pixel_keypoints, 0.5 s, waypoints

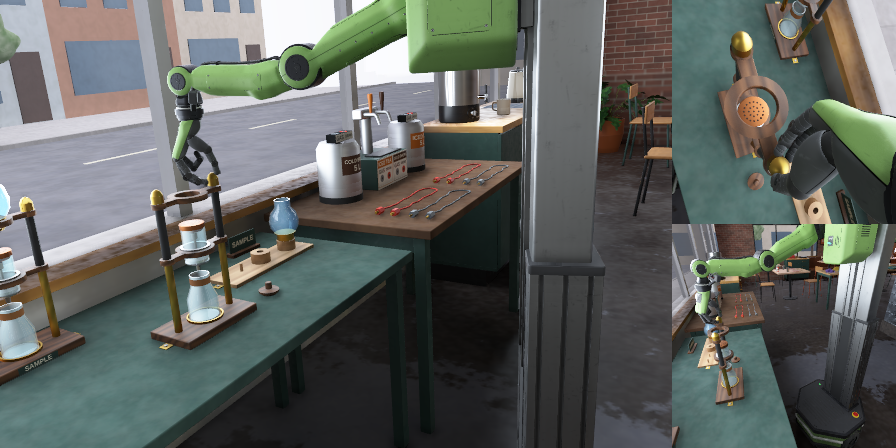R -300 -116 1354, 61 72 32, -78 62 10, 21, tips 14 29 124, 24 64 125, 6 67 125, -10 41 63. Base. Camera 595, -7 -96 -28

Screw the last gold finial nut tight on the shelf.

R360360551377423497374430511t503505499i500498500m500496499r500500500 B500500500
